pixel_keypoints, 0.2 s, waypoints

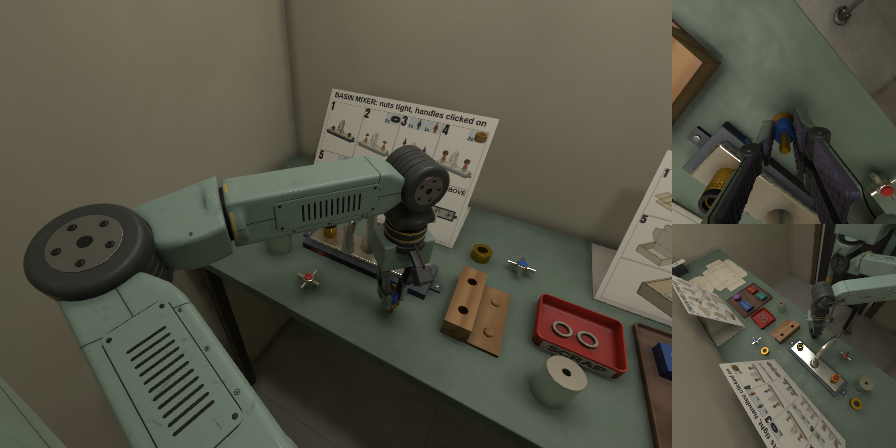R 105 127 581, 0 77 64, -97 15 -18, 19. Base. Head 31 40. Camera 524, 0 -77 -64

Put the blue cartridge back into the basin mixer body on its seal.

R564524487563594487549598491 B500500500
